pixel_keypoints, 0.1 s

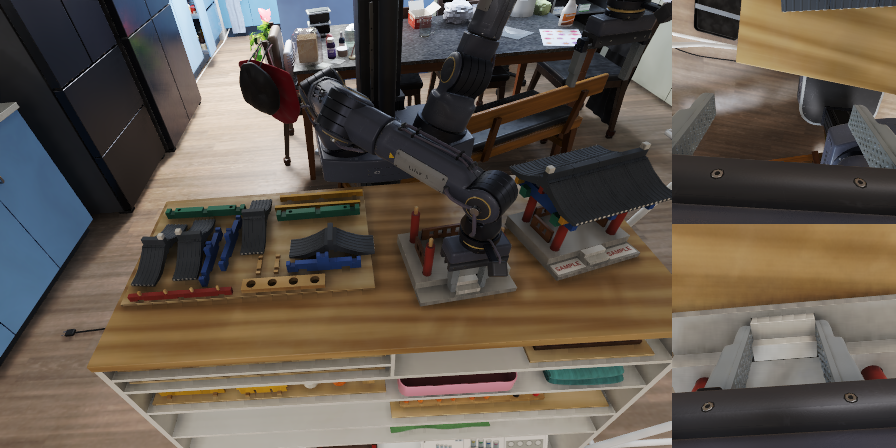R 263 118 761, 7 73 68, -99 15 -5, 49. L 564 -317 811, 8 73 68, -99 15 -5, 110. Base. Camera 650, -8 -73 -68

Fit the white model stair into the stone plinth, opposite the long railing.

R639526501648582502608592501 L784188500731285500788274500 B500500500
